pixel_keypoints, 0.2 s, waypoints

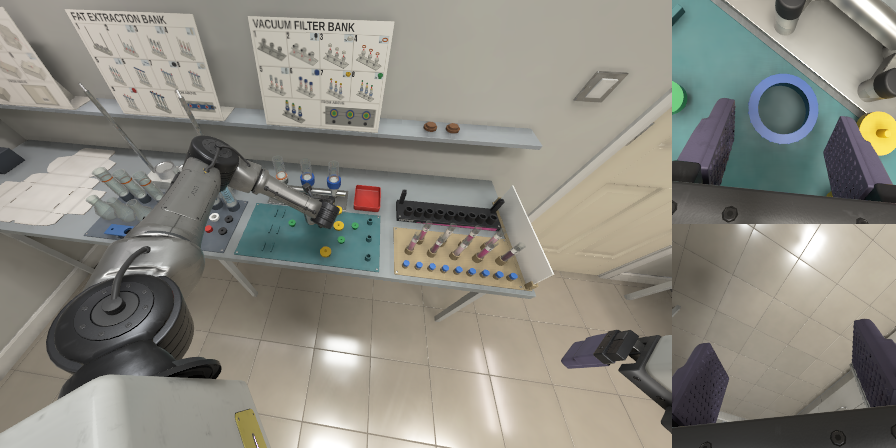R 329 195 250, 0 58 81, 57 67 -48, 94. L -76 -41 858, -25 -7 97, 93 -30 21, 68. Head 55 54. Camera 1516, 0 -58 -81

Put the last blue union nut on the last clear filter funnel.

R911772499 L484487529
